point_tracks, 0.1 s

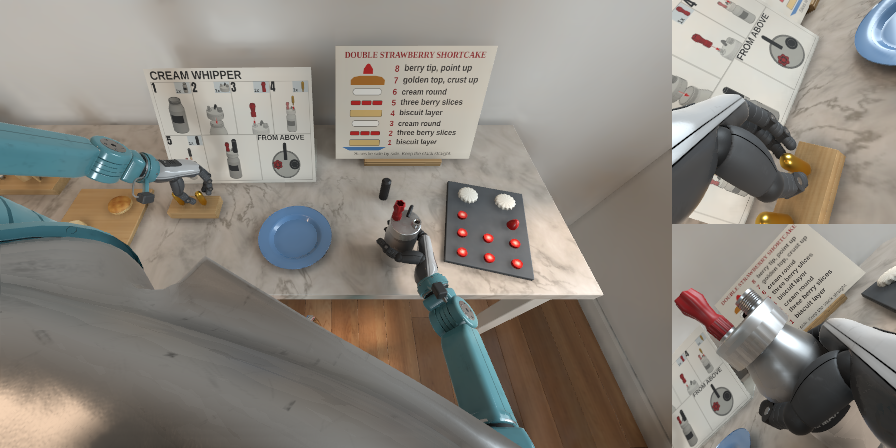R 118 22 646, -85 -42 31, 52 -71 47, 33, tips 15 21 122, 21 73 123, 4 64 123. L -359 -77 730, 1 55 84, -61 67 -43, 27, tips 15 -25 124, 23 -68 125, 6 -67 125. Base. Head 30 57. Camera 638, 0 -54 -84
0: (435.8, 255.9, 0.608)
1: (380.7, 240.8, 0.634)
2: (390.7, 224.2, 0.658)
3: (0.015, 0.021, 0.122)
4: (0.021, 0.073, 0.123)
5: (0.004, 0.064, 0.123)
10: (175.7, 160.0, 0.629)
11: (190.5, 199.3, 0.720)
12: (205.3, 188.1, 0.740)
13: (0.015, -0.025, 0.124)
14: (0.023, -0.068, 0.125)
15: (0.006, -0.067, 0.125)
base: (0.000, 0.000, 0.000)
head: (0.525, 0.996)

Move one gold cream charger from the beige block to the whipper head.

0: (435.3, 255.9, 0.609)
1: (381.8, 238.4, 0.638)
2: (388.9, 226.5, 0.655)
3: (0.018, 0.052, 0.114)
4: (0.020, 0.057, 0.121)
5: (0.004, 0.050, 0.117)
10: (175.8, 159.9, 0.630)
11: (191.8, 198.3, 0.722)
12: (204.3, 188.8, 0.739)
13: (0.015, -0.027, 0.125)
14: (0.023, -0.063, 0.125)
15: (0.006, -0.062, 0.125)
